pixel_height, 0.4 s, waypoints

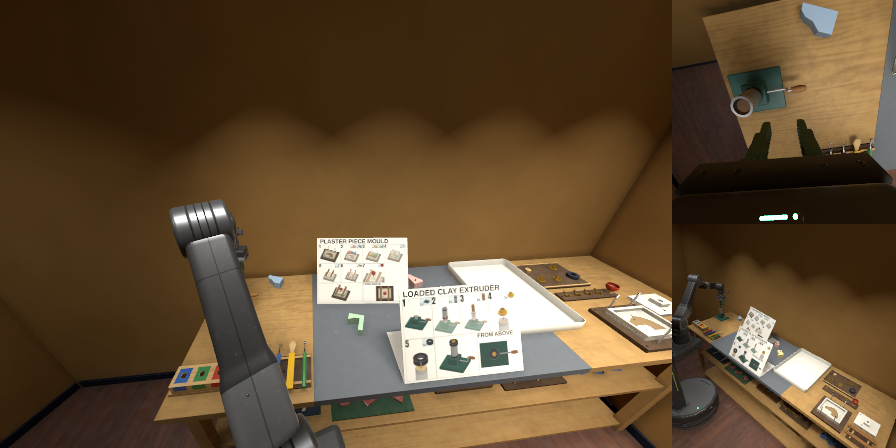R -396 584 706, 0 100 -1, 100 0 2, 36. Base. Camera 796, 0 45 89, 100 0 0

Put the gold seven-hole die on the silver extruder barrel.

R269276224500491500500 B500500500
